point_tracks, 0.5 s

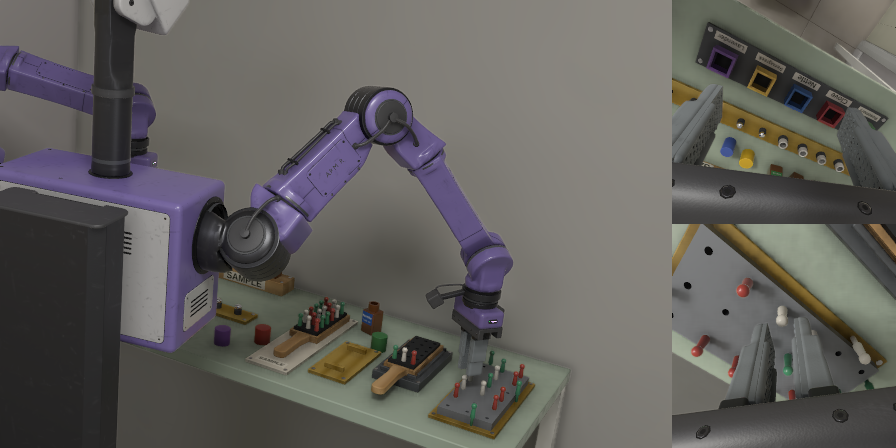R 245 257 1808, -10 95 30, -40 -32 86, 19. L -403 -21 1924, -10 95 31, -98 -15 13, 94. Base. Camera 847, 10 -95 -31
0: (478.5, 303.4, 1.772)
1: (474.8, 368.9, 1.791)
2: (463.9, 359.6, 1.825)
10: (129.3, 152.2, 1.887)
11: (99.2, 207.8, 1.931)
12: (155.2, 216.4, 1.916)
base: (0.000, 0.000, 0.000)

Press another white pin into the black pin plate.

0: (477.5, 311.1, 1.775)
1: (473.8, 376.3, 1.795)
2: (463.0, 366.9, 1.829)
10: (129.1, 152.2, 1.887)
11: (99.1, 207.9, 1.931)
12: (155.0, 216.4, 1.916)
